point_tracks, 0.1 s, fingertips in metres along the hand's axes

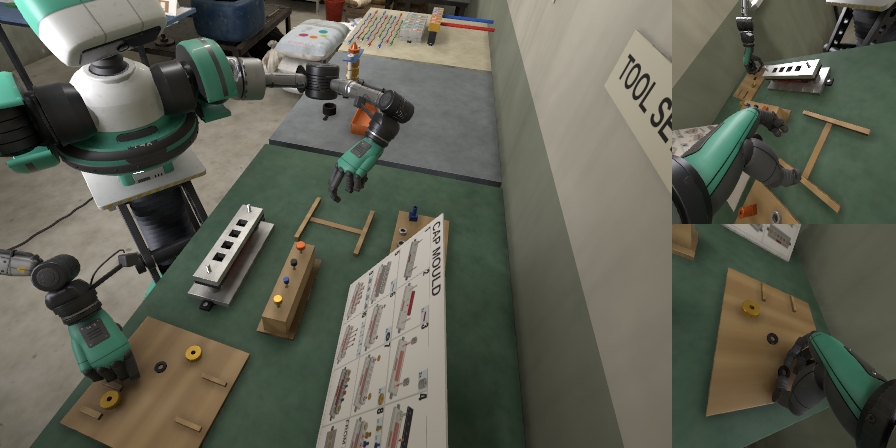R -390 270 701, -3 72 69, 66 54 -53, 8, tips 17 30 107, 18 63 108, 6 44 70, -10 40 62, -21 39 56. L 31 -84 904, -4 71 70, 80 -40 45, 63, tips 15 -8 125, 23 -85 126, 6 -86 126, -10 -40 66, -21 -39 59. Base. Camera 702, 4 -72 -70
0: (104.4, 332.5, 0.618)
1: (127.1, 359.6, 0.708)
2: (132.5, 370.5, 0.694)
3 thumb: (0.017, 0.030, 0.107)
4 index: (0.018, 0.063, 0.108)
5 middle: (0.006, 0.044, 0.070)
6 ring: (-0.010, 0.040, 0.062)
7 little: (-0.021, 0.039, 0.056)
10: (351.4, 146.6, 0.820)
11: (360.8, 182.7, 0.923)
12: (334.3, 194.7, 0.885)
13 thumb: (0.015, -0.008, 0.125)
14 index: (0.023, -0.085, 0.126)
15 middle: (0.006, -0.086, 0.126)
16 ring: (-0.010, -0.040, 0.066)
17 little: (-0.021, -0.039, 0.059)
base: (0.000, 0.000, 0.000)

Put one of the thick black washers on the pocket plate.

0: (104.6, 333.1, 0.619)
1: (127.9, 361.6, 0.707)
2: (131.8, 369.3, 0.697)
3 thumb: (0.018, 0.033, 0.105)
4 index: (0.018, 0.058, 0.107)
5 middle: (0.006, 0.044, 0.067)
6 ring: (-0.010, 0.040, 0.058)
7 little: (-0.021, 0.040, 0.054)
10: (351.5, 146.7, 0.820)
11: (360.8, 182.8, 0.922)
12: (334.4, 194.8, 0.885)
14 index: (0.024, -0.086, 0.126)
16 ring: (-0.010, -0.040, 0.065)
